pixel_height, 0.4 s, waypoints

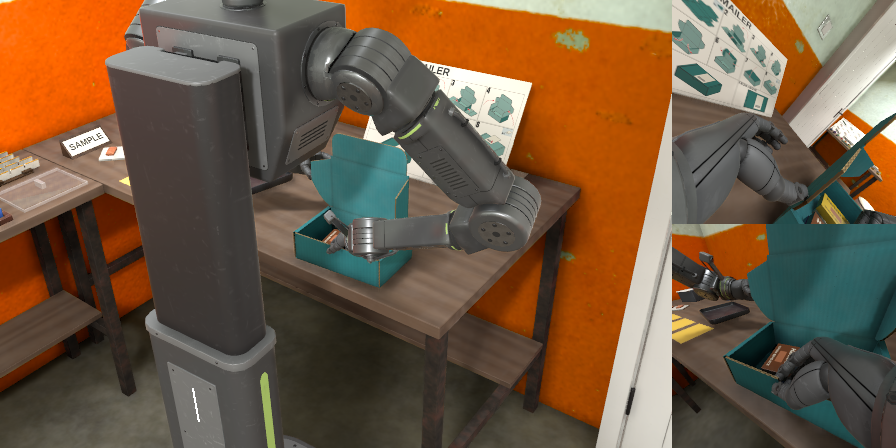R -36 823 1276, -63 72 30, 43 0 90, 0, tips 14 35 103, 18 45 104, 2 44 104, -10 43 102, -23 44 92. L -43 756 1494, 53 17 -83, -84 0 -54, 56, tips 12 -5 105, 17 -73 106, 3 -73 105, -11 -74 103, -23 -74 92. Base. Camera 879, -2 51 86, 100 3 0

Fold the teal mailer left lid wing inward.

R331251051500500500500t502524486i498489494m502492496r501495498l500500500 L322183127500518500499t501499500i500500500m500500500r500500500l500498500 B500500500
